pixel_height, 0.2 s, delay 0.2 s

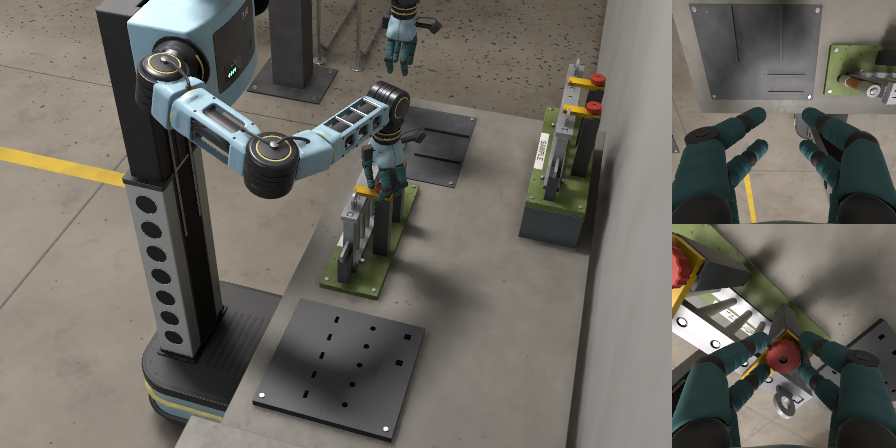R 105 1126 1333, 0 100 0, 42 0 -91, 27, tips 18 -21 131, 19 22 131, -19 22 131, -19 -22 131. L 159 1055 1716, 0 100 0, -31 0 -95, 33, tips 19 24 131, 19 -25 131, -19 -24 131, -19 24 131. Base. Camera 1319, 0 68 73, 100 0 0

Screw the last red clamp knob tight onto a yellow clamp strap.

R383186193500366500491t500505500i500496500m500495500r500505500 L399063264500500500499t500500500i500500500m500500499r500499499 B500500500
